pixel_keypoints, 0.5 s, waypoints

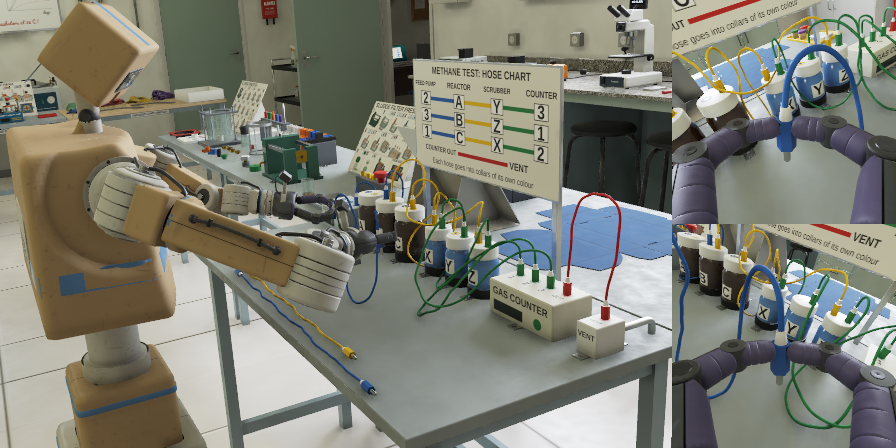R 92 26 1497, 55 -10 83, 82 -12 -56, 7, tips 0 -14 130, 0 10 131. L 0 -33 1729, 100 10 1, -4 48 -88, 7, tips 0 13 130, 0 -10 131. Base. Camera 629, -7 -96 -28

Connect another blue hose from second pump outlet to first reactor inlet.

R509513539543490525551492527t500518487i500474479 L467471480519463491517461488t500483488i500527479 B501501501
